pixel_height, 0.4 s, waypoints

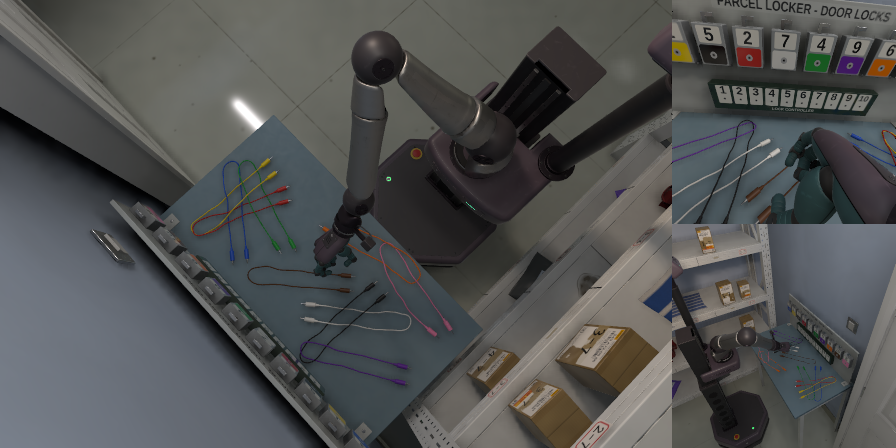R 2 1374 87, 23 86 -46, -90 0 -43, 23, tips 16 18 108, 17 69 108, 6 43 74, -10 40 66, -21 39 59. Base. Camera 1497, 0 99 15, 100 0 0

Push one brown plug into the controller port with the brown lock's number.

R336270099500446500486t501511499i500493499m500500500l500500500 B500500500
